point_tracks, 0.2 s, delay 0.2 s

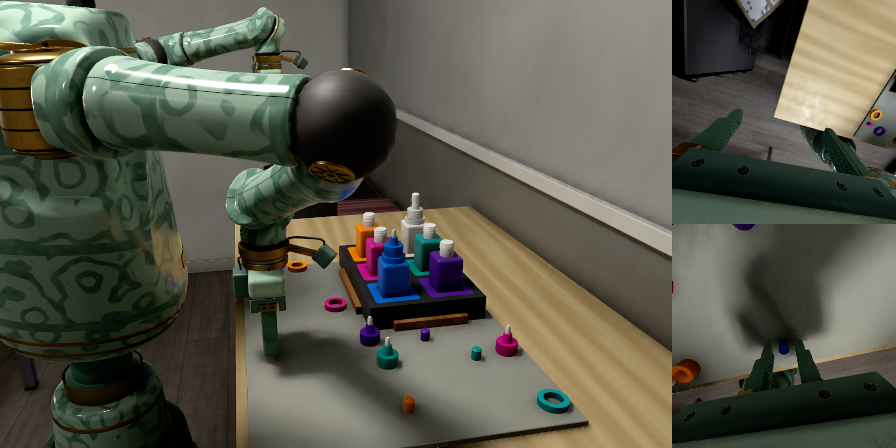R -95 168 796, 2 95 32, 15 32 -94, 30. L -154 -247 1319, 3 94 33, 24 31 -92, 110. Base. Camera 449, -2 -94 -33
0: (264.2, 262.2, 0.757)
1: (268.6, 330.1, 0.819)
2: (270.0, 347.7, 0.773)
10: (267.4, 68.3, 1.280)
11: (274.6, 124.0, 1.260)
12: (267.2, 116.5, 1.379)
base: (0.000, 0.000, 0.000)

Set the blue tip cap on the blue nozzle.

0: (264.3, 267.0, 0.759)
1: (269.2, 339.4, 0.807)
2: (269.7, 346.6, 0.788)
10: (267.3, 68.1, 1.280)
11: (274.5, 123.9, 1.260)
12: (267.1, 116.3, 1.379)
